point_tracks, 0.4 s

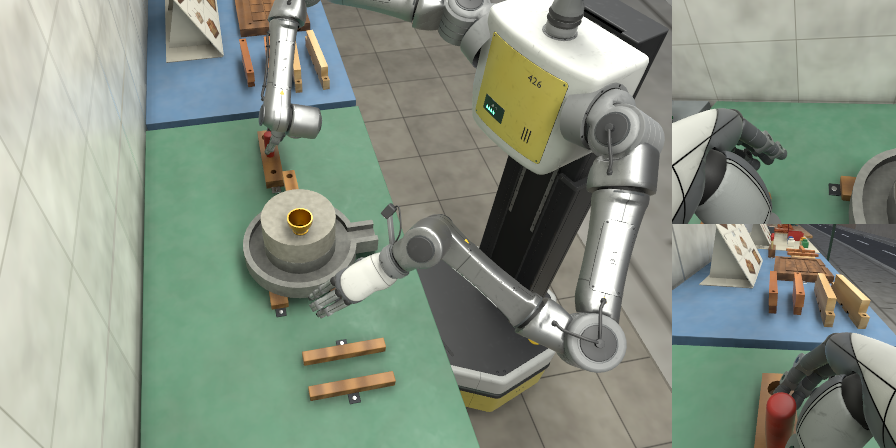R -181 -225 1585, -50 52 69, 11 -76 65, 47, tips 13 19 134, 25 82 136, 6 82 135, -11 83 132. L 5 125 1173, -29 27 92, 80 -46 39, 104, tips 9 10 133, 24 -108 136, 7 -113 136, -11 -113 131. Base. Camera 1143, 1 -65 -76
0: (288.3, 112.0, 1.502)
1: (266.6, 148.9, 1.564)
2: (270.9, 132.7, 1.607)
3: (0.013, 0.019, 0.134)
4: (0.025, 0.082, 0.136)
5: (0.006, 0.082, 0.135)
6: (-0.011, 0.083, 0.132)
10: (356.8, 273.4, 1.063)
11: (361.3, 269.7, 1.197)
12: (312.4, 300.3, 1.149)
13: (0.009, 0.010, 0.133)
14: (0.024, -0.108, 0.136)
15: (0.007, -0.113, 0.136)
16: (-0.011, -0.113, 0.131)
base: (0.000, 0.000, 0.000)

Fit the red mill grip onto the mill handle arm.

0: (288.8, 112.3, 1.503)
1: (267.1, 148.0, 1.567)
2: (270.9, 134.0, 1.604)
3: (0.014, 0.024, 0.134)
4: (0.025, 0.077, 0.136)
5: (0.006, 0.077, 0.135)
6: (-0.011, 0.077, 0.132)
13: (0.008, 0.010, 0.133)
14: (0.025, -0.112, 0.135)
15: (0.007, -0.112, 0.136)
